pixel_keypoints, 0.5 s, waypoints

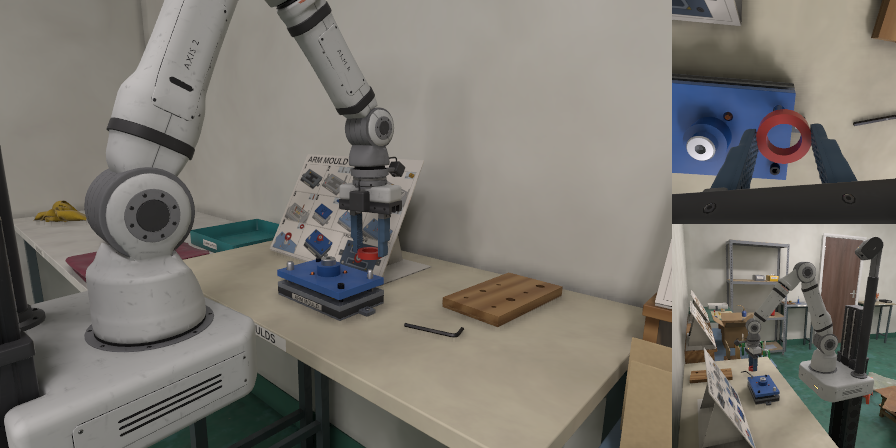R 65 46 862, 2 98 20, 79 11 -60, 46. Camera 344, -2 -98 -21

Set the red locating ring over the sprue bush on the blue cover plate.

R491444547481530543504536550
